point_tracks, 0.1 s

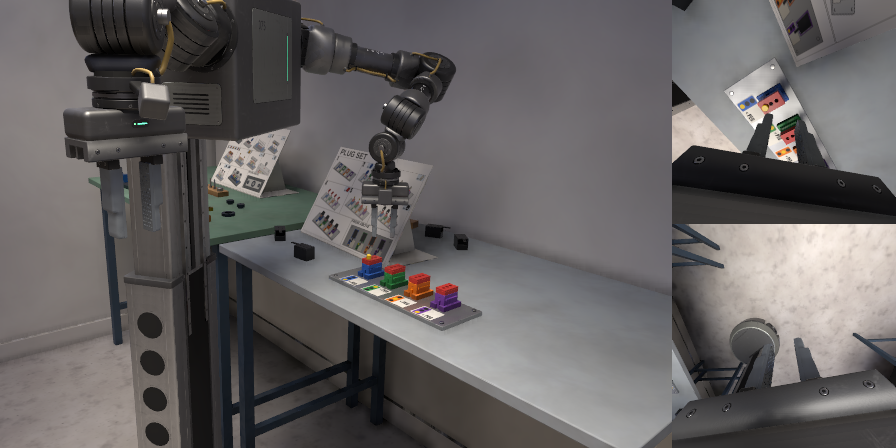R -215 -1 610, -2 96 27, -65 19 -73, 28. L 115 19 1395, -2 96 26, 100 4 -7, 32. Base. Camera 503, 2 -97 -26
0: (125.6, 107.2, 0.578)
1: (154.0, 217.6, 0.628)
2: (112.6, 226.0, 0.593)
10: (384.5, 182.5, 1.363)
11: (392.9, 231.3, 1.393)
12: (371.7, 230.4, 1.396)
base: (0.000, 0.000, 0.000)

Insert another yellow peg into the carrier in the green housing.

0: (126.1, 106.8, 0.579)
1: (154.4, 217.1, 0.629)
2: (113.0, 225.5, 0.593)
10: (408.8, 165.6, 1.370)
11: (416.5, 214.6, 1.400)
12: (395.3, 213.7, 1.404)
base: (0.000, 0.000, -0.001)
